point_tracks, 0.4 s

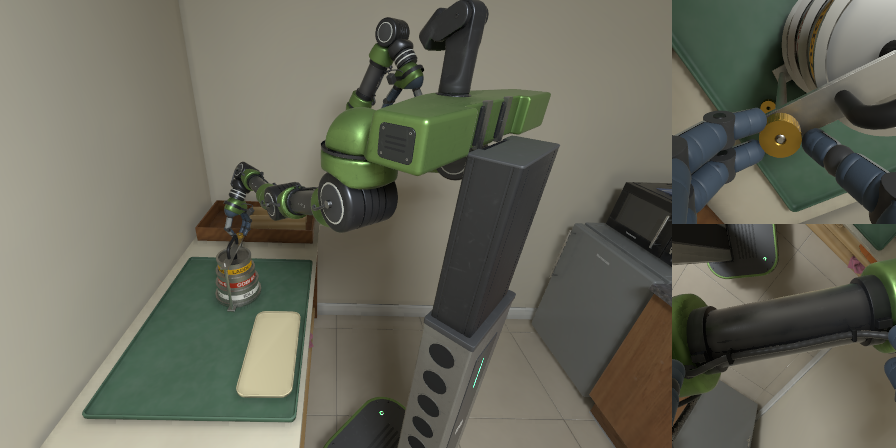R 203 -316 979, -3 88 48, -71 -35 61, 126, tips 0 -75 146, 12 74 147, -12 74 147. L -381 36 1276, -3 88 47, -55 38 -74, 23, tips 0 20 145, 12 -20 146, -12 -20 146. Base. Camera 1697, 3 -88 -48
0: (407.7, 74.6, 0.922)
1: (423.4, 122.2, 0.935)
2: (382.9, 114.6, 1.024)
3: (0.000, -0.075, 0.146)
4: (0.012, 0.074, 0.147)
5: (-0.012, 0.074, 0.147)
10: (234.5, 204.5, 1.219)
11: (233.8, 234.4, 1.260)
12: (242.2, 230.1, 1.292)
13: (0.000, 0.020, 0.145)
14: (0.012, -0.020, 0.146)
15: (-0.012, -0.020, 0.146)
base: (0.000, 0.000, 0.000)

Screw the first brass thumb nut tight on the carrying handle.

0: (407.6, 74.6, 0.922)
1: (423.4, 122.2, 0.935)
2: (382.8, 114.6, 1.024)
10: (234.3, 204.9, 1.218)
11: (235.0, 233.7, 1.267)
12: (240.8, 231.5, 1.284)
13: (0.000, 0.016, 0.144)
14: (0.012, -0.019, 0.146)
15: (-0.012, -0.014, 0.146)
